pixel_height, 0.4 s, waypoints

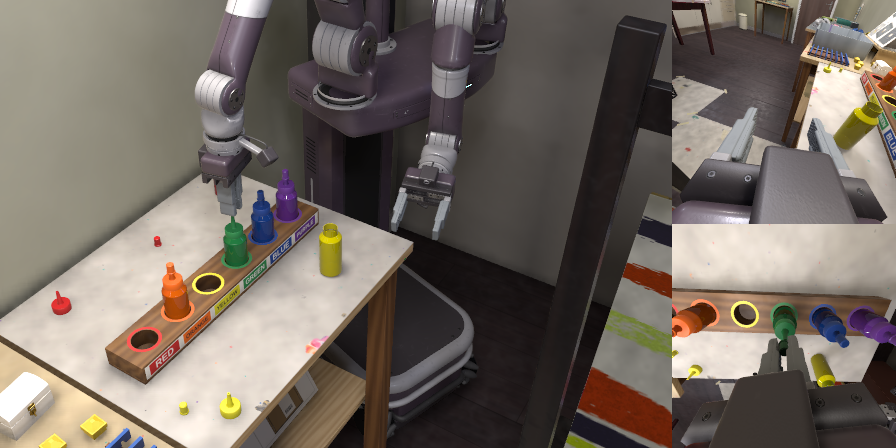R -187 830 1115, -1 100 0, 34 0 94, 12. L 148 901 1142, -31 26 -91, -95 0 32, 68. Base. Camera 997, 0 62 79, 100 0 0

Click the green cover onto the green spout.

R231205164500500500488 L415225096 B500500500
